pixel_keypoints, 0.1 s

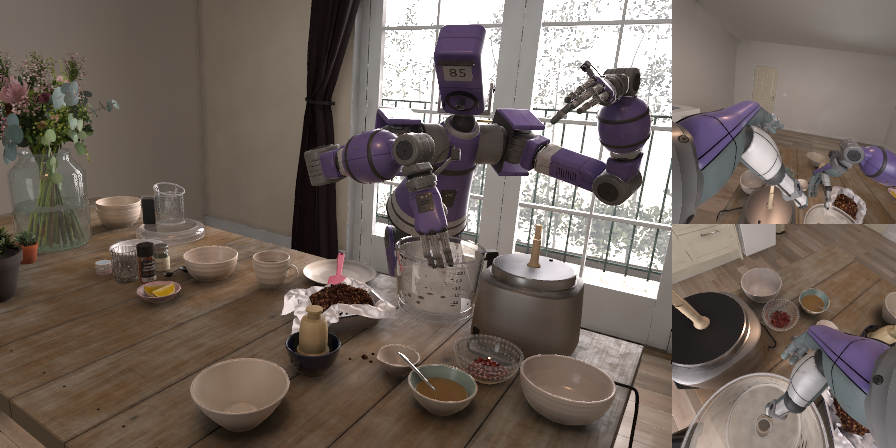R 236 52 1139, 35 74 58, -10 64 -76, 72, tips 15 3 124, 22 90 125, 4 90 126, -13 91 122. L 495 -247 1152, -81 59 1, 12 15 98, 96, tips 15 12 123, 21 -106 124, 4 -106 125, -13 -107 122. Camera 539, 3 -96 -28

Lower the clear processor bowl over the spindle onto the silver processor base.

R594476501607518498609558503t500503500i499497500m500497500r500498500 L769281500
